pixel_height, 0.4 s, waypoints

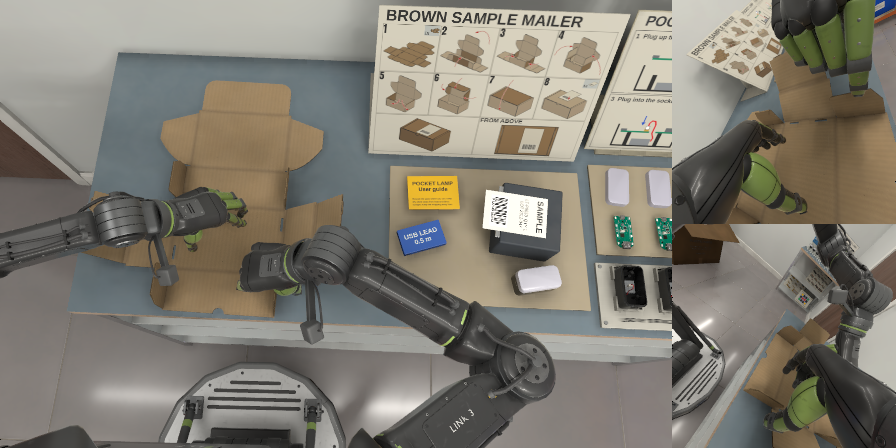R -111 897 176, 1 100 0, -100 1 7, 44, tips 15 5 125, 15 83 126, 6 43 74, -10 40 66, -21 39 60. L -220 949 291, 1 100 0, -85 1 -52, 87, tips 15 5 125, 20 -95 127, 4 -100 125, -12 -100 121, -27 -98 106. Base. Camera 1014, 0 95 31, 100 0 0

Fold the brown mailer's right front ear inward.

R270289107500501500482t500513499i500487500m500500500r500500500l500500500 L222240014501500500499t500500500i500495499m500502500r500500500l500499499 B500500500
